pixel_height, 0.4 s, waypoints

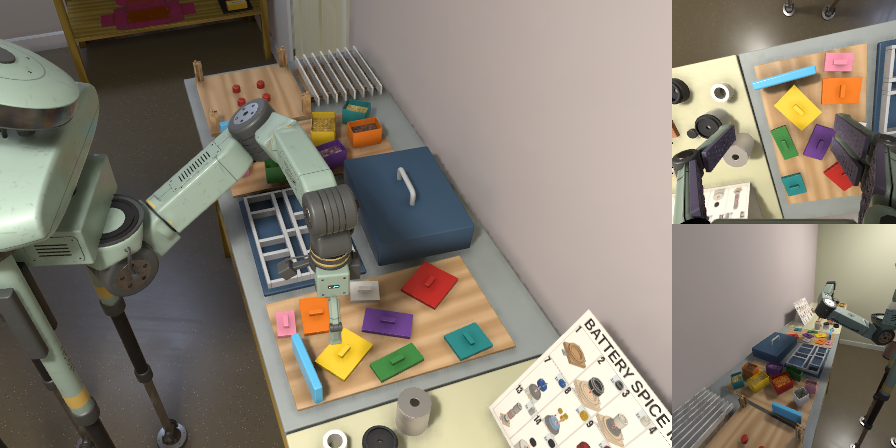R -14 878 667, 0 100 0, -12 0 99, 105. Base. Camera 1082, 0 70 71, 100 1 0

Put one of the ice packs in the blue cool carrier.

R322316192500467500442 B500500500
